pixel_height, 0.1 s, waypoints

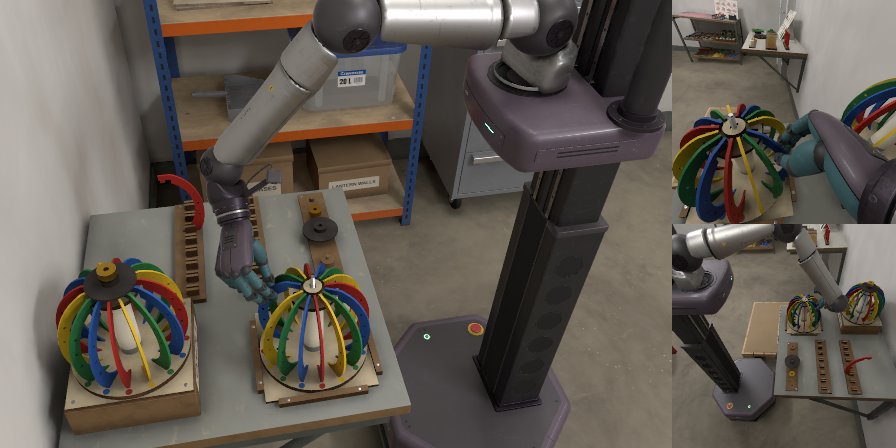R -106 846 751, 48 87 -15, -23 -5 -97, 0, tips 15 39 124, 24 54 125, 7 54 125, -10 38 59, -21 41 55. Base. Camera 991, 1 67 74, 100 -1 0

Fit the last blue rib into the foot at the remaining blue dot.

R269291144500501501499t500499500i500500500m500500500r500500500l501500500 B500500500
